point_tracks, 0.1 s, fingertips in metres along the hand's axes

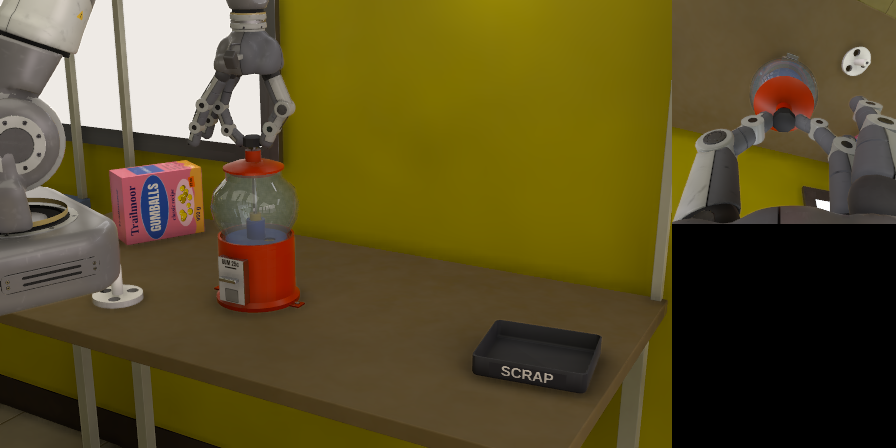R -143 -153 1531, 1 96 29, -96 -7 27, 26, tips 0 -26 175, 30 94 177, 0 23 178, -30 98 175. Camera 591, -1 -96 -29
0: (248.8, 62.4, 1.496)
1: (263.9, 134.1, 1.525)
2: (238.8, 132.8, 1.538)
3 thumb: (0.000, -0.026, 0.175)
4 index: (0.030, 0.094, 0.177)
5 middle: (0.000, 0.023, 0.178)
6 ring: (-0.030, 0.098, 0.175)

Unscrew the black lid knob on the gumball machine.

0: (248.8, 61.3, 1.496)
1: (260.3, 132.0, 1.533)
2: (242.2, 132.7, 1.529)
3 thumb: (0.000, -0.005, 0.168)
5 middle: (0.000, -0.008, 0.164)
